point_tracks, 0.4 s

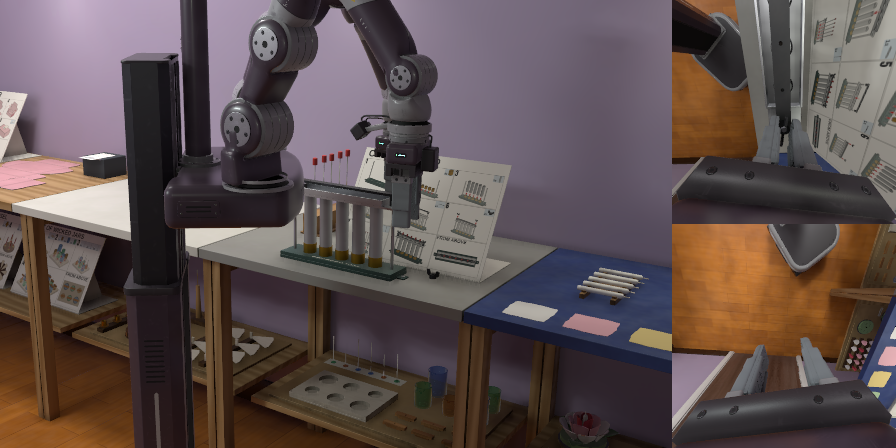R 113 -13 1331, -2 96 27, 34 -24 91, 47. L 139 -90 1956, -2 97 26, 73 -16 66, 16. Base. Camera 649, 1 -97 -26
0: (408.0, 141.4, 1.299)
1: (399.6, 219.7, 1.301)
2: (410.2, 210.0, 1.362)
10: (395.2, 135.3, 1.925)
11: (398.6, 184.4, 1.968)
12: (388.1, 186.4, 1.944)
base: (0.000, 0.000, 0.000)

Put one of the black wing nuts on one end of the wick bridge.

0: (408.1, 141.4, 1.299)
1: (399.7, 219.7, 1.301)
2: (410.4, 210.0, 1.362)
10: (395.4, 136.0, 1.925)
11: (402.7, 184.3, 1.977)
12: (383.8, 187.8, 1.935)
